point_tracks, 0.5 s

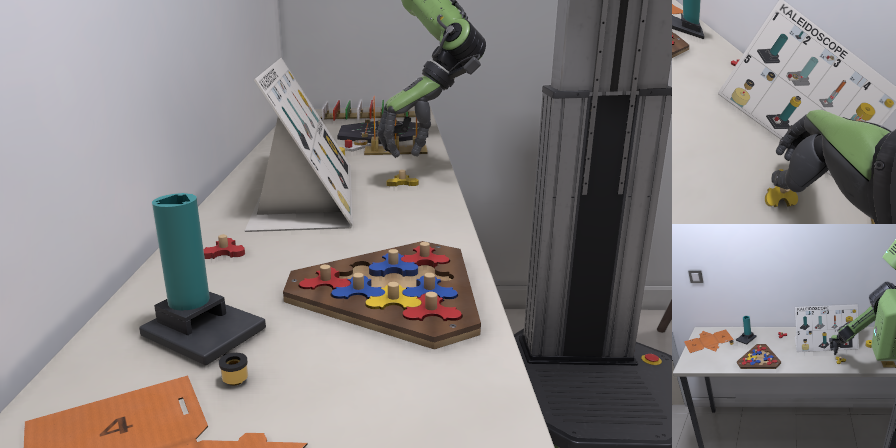R 133 -144 1132, 1 95 31, -100 2 -6, 24, tips 15 27 124, 24 66 125, 7 66 125, -10 40 66. Base. Camera 344, -4 -94 -35
0: (406.2, 84.6, 1.094)
1: (415.4, 148.1, 1.133)
2: (393.0, 148.5, 1.130)
3: (0.015, 0.027, 0.124)
4: (0.024, 0.066, 0.125)
5: (0.007, 0.066, 0.125)
6: (-0.010, 0.040, 0.066)
base: (0.000, 0.000, 0.000)

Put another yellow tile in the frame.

0: (405.4, 83.2, 1.130)
1: (414.2, 144.8, 1.169)
2: (392.3, 144.9, 1.170)
5: (0.007, 0.065, 0.125)
